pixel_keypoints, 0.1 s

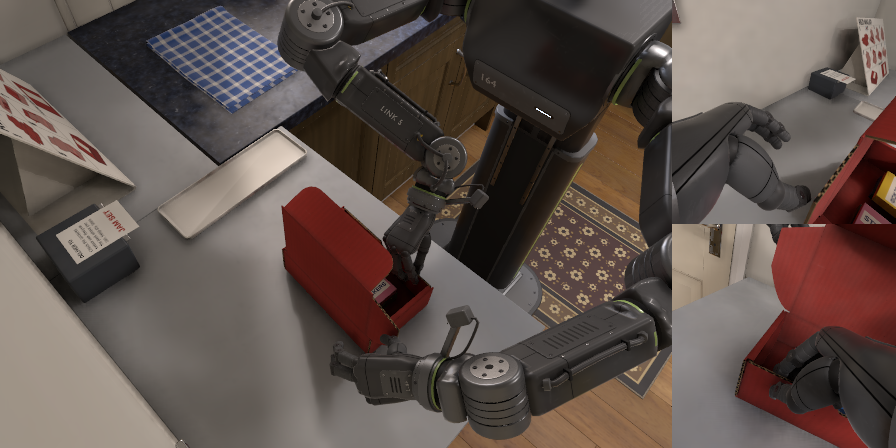R 130 86 907, 12 83 54, -75 44 -50, 0, tips 13 34 103, 21 43 106, 5 43 105, -9 35 47, -18 35 43. L 37 164 727, -21 -16 96, 96 -21 18, 50, tips 12 -8 104, 20 -71 105, 6 -71 105, -9 -34 56, -18 -33 50. Base. Camera 841, 2 -57 -82

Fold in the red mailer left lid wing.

R572488502579572502571581502t507538473i492478487m498481487r500500500l500500500 L565726515558661512513679513t500500500i500500500m500500500r500500500l500500500
